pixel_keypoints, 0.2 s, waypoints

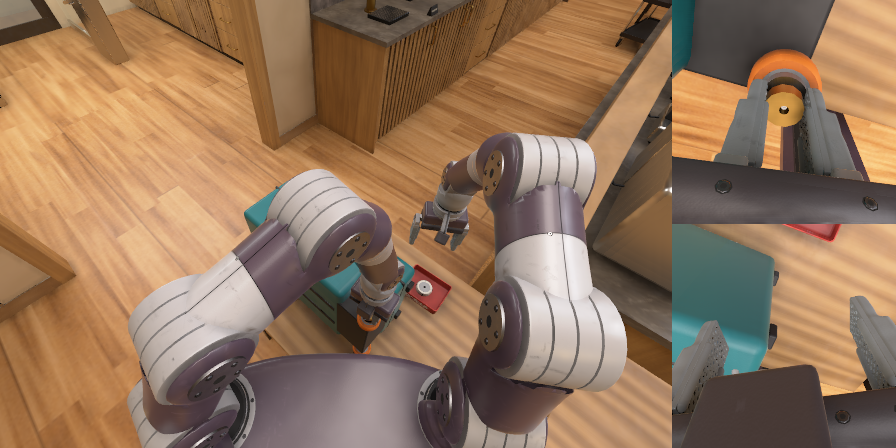R 250 43 790, 0 60 80, 98 14 -10, 94. L 81 215 734, -1 60 80, 81 47 -34, 26. Base. Camera 1045, 0 -60 -80

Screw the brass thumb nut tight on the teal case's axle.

R609480500 L538601501544644497523621504 B500500500
